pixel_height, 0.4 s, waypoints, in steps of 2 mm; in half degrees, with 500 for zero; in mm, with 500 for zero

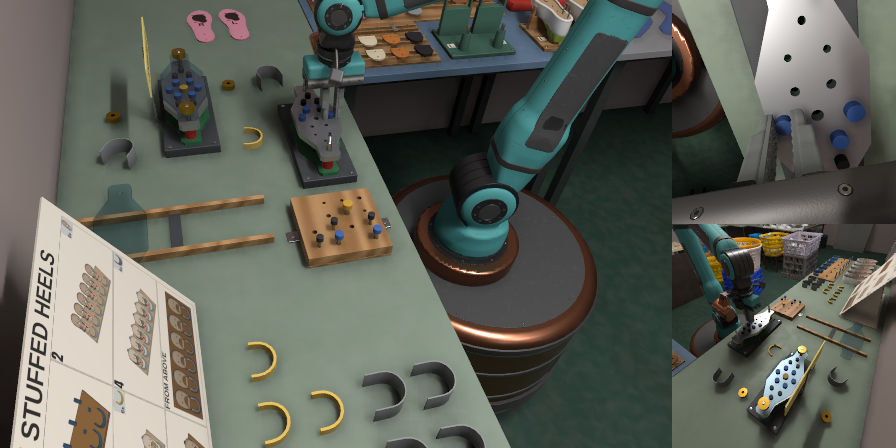R 36 672 956, 0 100 0, -96 0 -26, 14. Camera 1512, 5 72 69, 100 -7 0

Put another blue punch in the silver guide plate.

R329111420500500500510
